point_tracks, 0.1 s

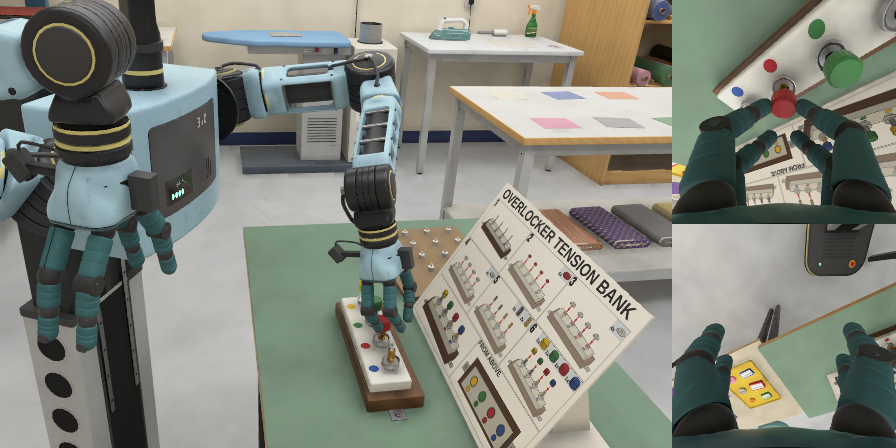R -206 62 565, -5 90 44, 28 -41 87, 112, tips 19 -66 131, 19 66 131, -19 66 131, -19 -66 131. L 91 151 978, 18 93 32, 45 -37 81, 20, tips 18 18 132, 19 -19 132, -19 -15 131, -19 15 131. Base. Camera 660, 5 -90 -44
0: (96.8, 168.6, 0.512)
1: (65.5, 330.1, 0.508)
2: (151.1, 257.5, 0.622)
3: (0.019, -0.066, 0.131)
4: (0.019, 0.066, 0.131)
5: (-0.019, 0.066, 0.131)
6: (-0.019, -0.066, 0.131)
10: (380.2, 248.8, 0.939)
11: (396.8, 311.3, 0.994)
12: (387.3, 323.8, 0.962)
13: (0.018, 0.018, 0.132)
14: (0.019, -0.019, 0.132)
15: (-0.019, -0.015, 0.131)
16: (-0.019, 0.015, 0.131)
base: (0.000, 0.000, 0.000)

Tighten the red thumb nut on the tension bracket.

0: (97.0, 168.4, 0.513)
1: (65.8, 329.9, 0.508)
2: (151.4, 257.3, 0.622)
10: (380.0, 249.4, 0.939)
11: (395.2, 313.8, 0.989)
12: (389.9, 321.6, 0.968)
13: (0.018, 0.007, 0.126)
14: (0.019, 0.000, 0.123)
15: (-0.019, -0.001, 0.123)
16: (-0.019, 0.001, 0.123)
